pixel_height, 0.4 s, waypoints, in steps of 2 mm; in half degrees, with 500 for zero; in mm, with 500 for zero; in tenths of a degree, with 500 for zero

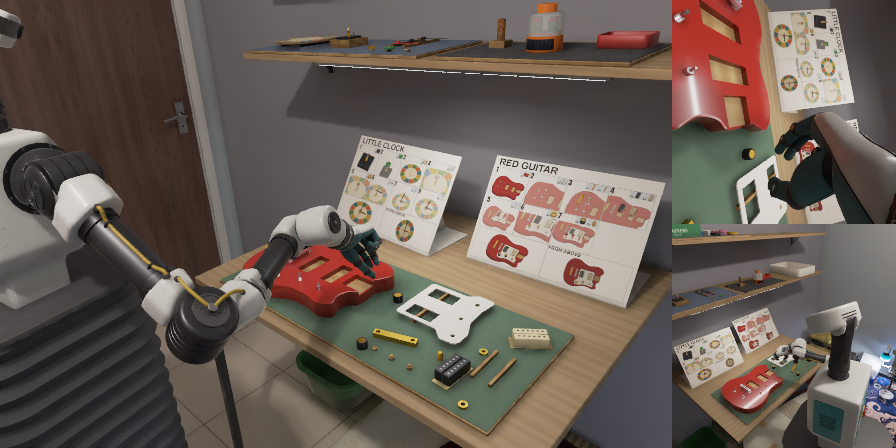R 36 583 1034, 52 86 2, 12 -10 99, 29, tips 15 25 124, 24 68 125, 7 69 125, -10 40 66, -21 39 59. Base. Camera 1504, -3 41 91, 100 8 0

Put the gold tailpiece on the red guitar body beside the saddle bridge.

R389291450505528550501t500500500m500500500r500500499l500500500
